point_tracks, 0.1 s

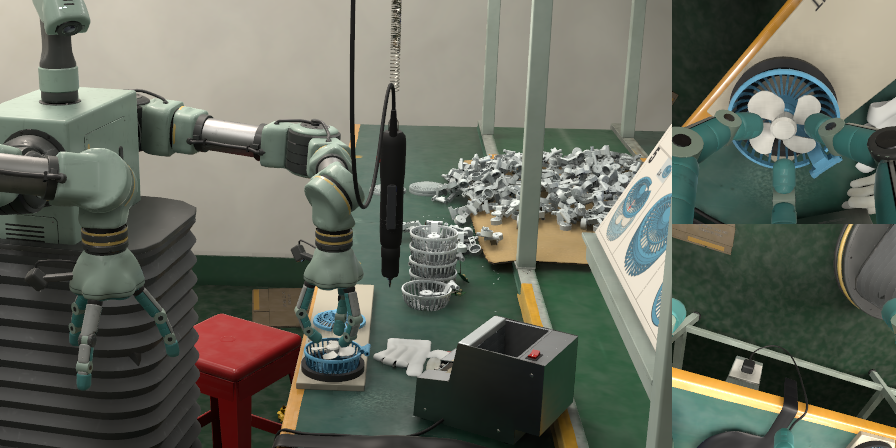R -301 174 1498, -1 95 30, 23 -29 93, 142, tips 0 -82 147, 71 41 147, -71 41 147. L -4 178 1822, -1 95 30, 33 -28 90, 35, tips 0 26 147, 23 -13 146, -22 -13 146. Base. Camera 786, 1 -95 -30
0: (105.7, 268.4, 1.462)
1: (83.3, 378.3, 1.422)
2: (134.4, 330.0, 1.573)
3: (0.000, -0.082, 0.147)
4: (0.071, 0.041, 0.147)
5: (-0.071, 0.041, 0.147)
10: (332.9, 263.0, 1.786)
11: (337.9, 326.4, 1.847)
12: (326.4, 338.9, 1.797)
13: (0.000, 0.026, 0.147)
14: (0.023, -0.013, 0.146)
15: (-0.022, -0.013, 0.146)
base: (0.000, 0.000, 0.000)

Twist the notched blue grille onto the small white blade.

0: (105.5, 268.5, 1.462)
1: (83.2, 378.3, 1.422)
2: (134.3, 330.1, 1.573)
10: (333.7, 251.9, 1.799)
11: (342.7, 316.0, 1.857)
12: (323.2, 326.5, 1.814)
13: (0.000, 0.025, 0.147)
14: (0.022, -0.012, 0.146)
